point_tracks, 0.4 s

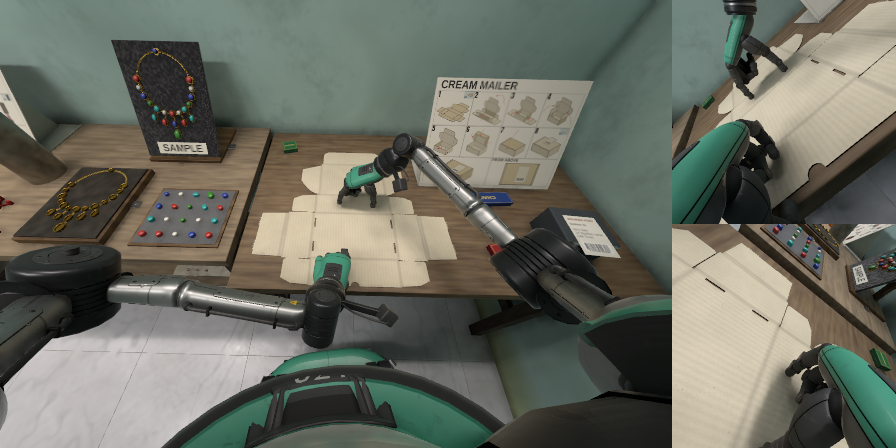R 60 -64 672, -2 58 82, -99 -11 6, 59, tips 15 -4 125, 15 96 126, 6 44 74, -10 40 66, -21 39 60. L 11 134 548, 2 45 89, -14 89 -44, 30, tips 15 -16 107, 16 -78 108, 6 -44 74, -10 -40 66, -21 -39 60. Base. Head -7 49. Camera 525, 1 -58 -81
0: (359.1, 171.0, 0.574)
1: (368.1, 203.0, 0.670)
2: (341.9, 200.3, 0.674)
3: (0.015, -0.004, 0.125)
4: (0.015, 0.096, 0.126)
5: (0.006, 0.044, 0.074)
6: (-0.010, 0.040, 0.066)
7: (-0.021, 0.039, 0.060)
10: (339.5, 263.8, 0.441)
11: (338.1, 288.1, 0.538)
12: (340.7, 268.0, 0.559)
13: (0.015, -0.016, 0.107)
14: (0.016, -0.078, 0.108)
15: (0.006, -0.044, 0.074)
16: (-0.010, -0.040, 0.066)
17: (-0.021, -0.039, 0.060)
base: (0.000, 0.000, 0.000)
head: (-0.117, 0.850)

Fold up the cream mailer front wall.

0: (359.5, 175.3, 0.585)
1: (365.6, 206.1, 0.681)
2: (344.8, 203.9, 0.684)
3: (0.015, 0.016, 0.126)
4: (0.016, 0.076, 0.127)
5: (0.006, 0.044, 0.071)
6: (-0.010, 0.040, 0.063)
7: (-0.020, 0.039, 0.056)
10: (339.6, 258.1, 0.451)
11: (338.0, 283.2, 0.547)
12: (340.7, 263.2, 0.569)
13: (0.016, -0.016, 0.107)
16: (-0.009, -0.040, 0.066)
head: (-0.118, 0.849)
